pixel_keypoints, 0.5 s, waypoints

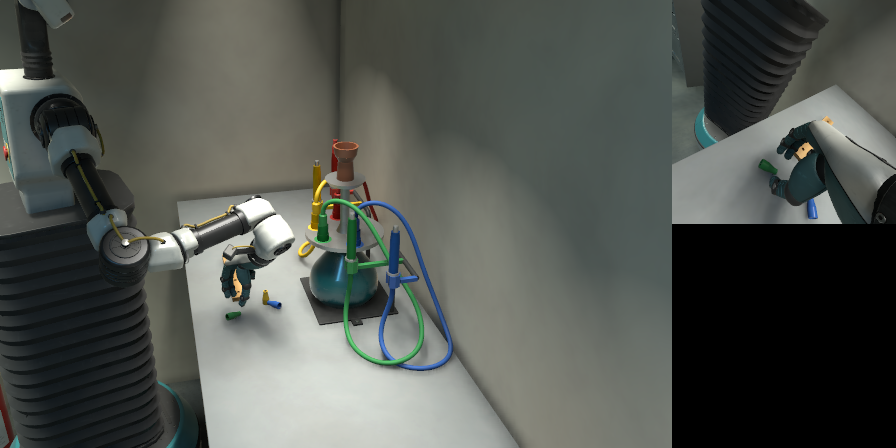R -236 172 1586, -12 92 37, -65 -36 68, 33, tips 15 23 124, 24 71 125, 6 71 125, -10 40 66, -21 39 60. Base. Camera 922, 1 -90 -44

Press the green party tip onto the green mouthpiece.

R401545503404622500391605503t500500500i500500500m499500500r500500499l500500500 B500500500
